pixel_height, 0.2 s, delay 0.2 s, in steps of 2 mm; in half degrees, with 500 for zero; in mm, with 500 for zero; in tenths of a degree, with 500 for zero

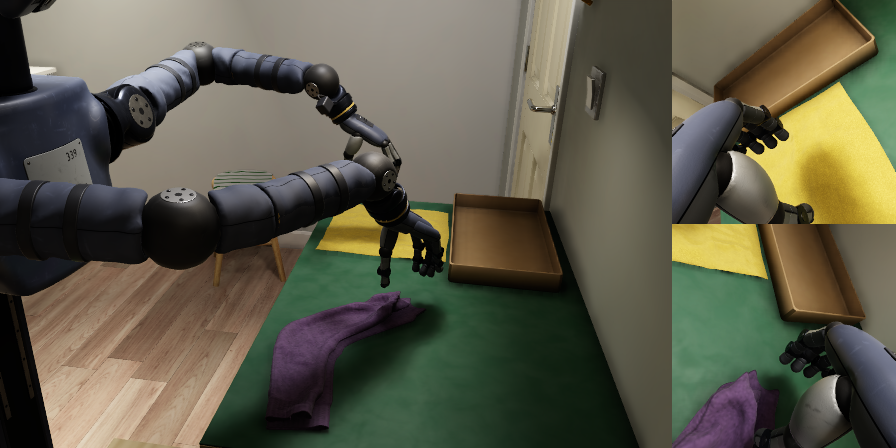R 119 487 941, -3 100 -2, 75 3 66, 68, tips 15 5 124, 21 88 125, 4 88 125, -12 89 122, -28 91 109. L 75 418 1240, 0 100 0, -99 0 10, 67, tips 15 -6 124, 21 -87 125, 4 -87 125, -13 -88 121, -28 -90 109. Base. Camera 1360, 0 39 92, 100 -1 0

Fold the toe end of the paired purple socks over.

R397294414499501499500t500500500i500500500m500500500r500500500l500499500 L369177471500500500499t500500500i500500500m500500500r500500500l500501500
